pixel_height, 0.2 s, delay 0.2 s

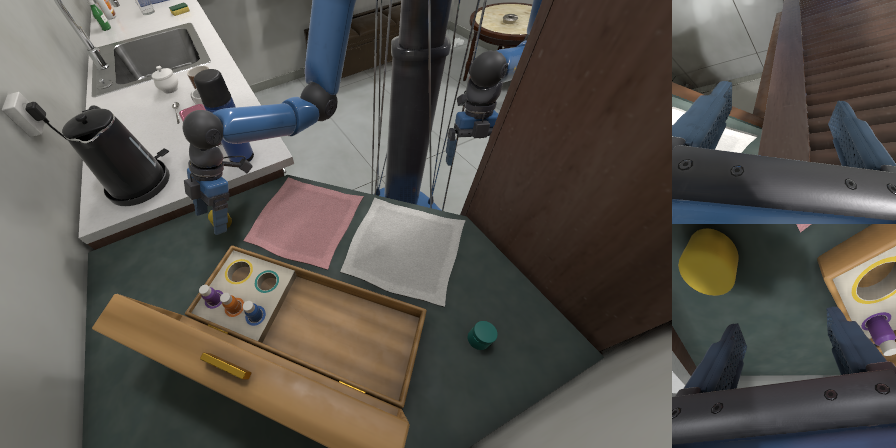R -354 564 454, -26 93 -27, 71 -1 -70, 78. L 312 597 641, -1 97 -25, 100 0 -3, 94. Base. Camera 673, -7 80 60, 100 9 0

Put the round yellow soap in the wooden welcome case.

R214196100500515500504 L468158077 B500500500
